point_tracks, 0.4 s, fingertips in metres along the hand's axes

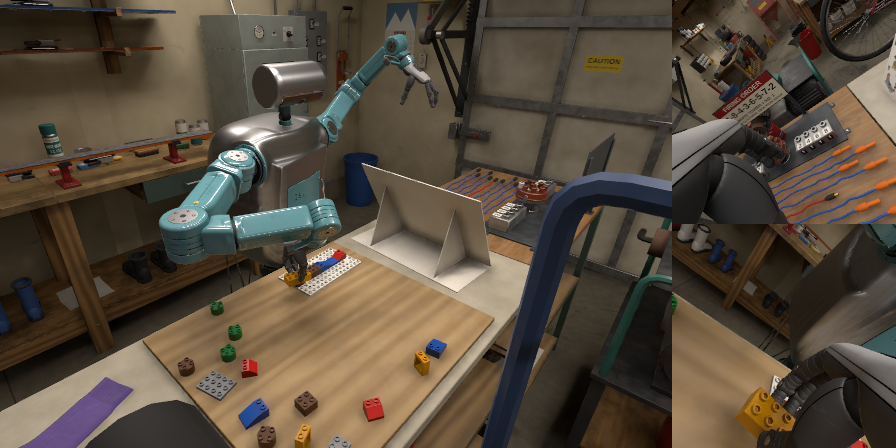R -99 127 1002, -1 90 45, -54 -38 75, 25, tips 15 27 124, 24 68 125, 5 67 125. L 305 -453 1459, 0 89 45, -89 -21 41, 96, tips 15 12 123, 21 -106 124, 4 -106 125. Base. Camera 657, 1 -89 -45
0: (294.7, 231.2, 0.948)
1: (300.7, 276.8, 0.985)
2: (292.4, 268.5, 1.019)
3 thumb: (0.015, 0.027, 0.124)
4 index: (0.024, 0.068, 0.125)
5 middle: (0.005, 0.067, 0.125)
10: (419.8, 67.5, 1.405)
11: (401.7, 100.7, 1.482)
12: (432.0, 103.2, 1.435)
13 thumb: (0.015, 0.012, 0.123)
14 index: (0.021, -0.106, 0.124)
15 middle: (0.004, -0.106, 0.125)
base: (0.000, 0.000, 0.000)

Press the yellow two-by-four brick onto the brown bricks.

0: (298.2, 220.7, 1.007)
1: (303.7, 262.3, 1.052)
2: (295.9, 258.2, 1.071)
3 thumb: (0.019, 0.062, 0.110)
4 index: (0.022, 0.049, 0.119)
5 middle: (0.005, 0.049, 0.117)
10: (419.8, 67.6, 1.405)
11: (401.8, 100.9, 1.483)
12: (432.1, 103.3, 1.435)
